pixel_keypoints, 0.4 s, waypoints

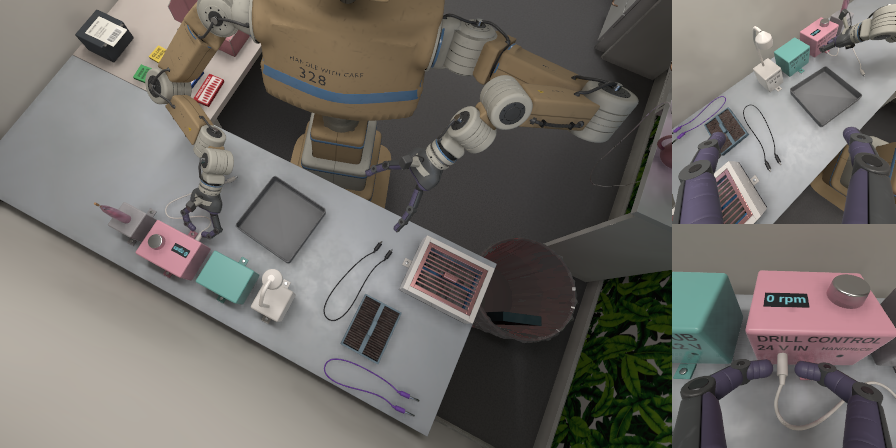R -401 29 1050, -38 82 43, -88 -47 11, 21, tips 0 -19 130, 0 18 131. L 110 -58 822, -61 50 61, -39 -87 31, 126, tips 0 75 146, 0 -74 147. Base. Camera 1087, 2 -26 -97

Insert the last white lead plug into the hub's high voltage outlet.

R354431455369493457351492453t500500500i500501500 L587414500 B500500500
